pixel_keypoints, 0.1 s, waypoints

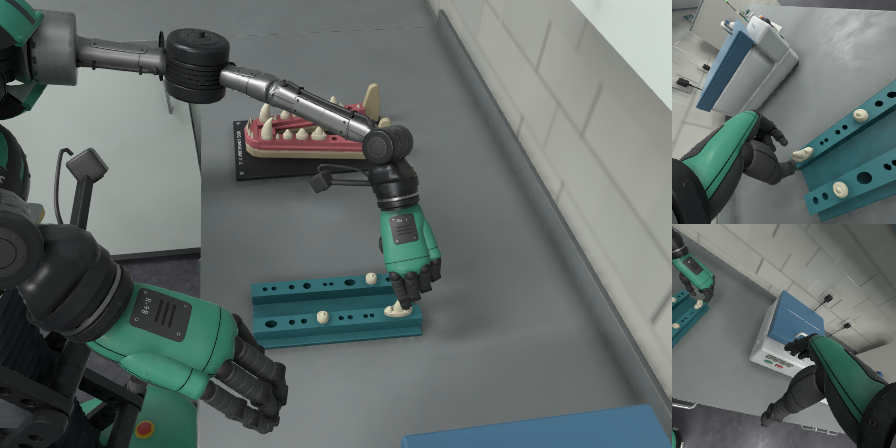R -113 139 530, -3 70 71, 100 5 -1, 96, tips 15 -12 123, 21 106 124, 4 106 125, -13 107 122, -28 104 102. L 99 100 913, 15 68 72, -12 -71 70, 13, tips 15 -27 125, 15 -67 126, 6 -43 74, -10 -40 66, -22 -39 59. Camera 800, 3 -70 -71

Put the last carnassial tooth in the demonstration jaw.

R349611499 L557530513562595512566621512t500499500i500500500m500500500r500500499l500500500
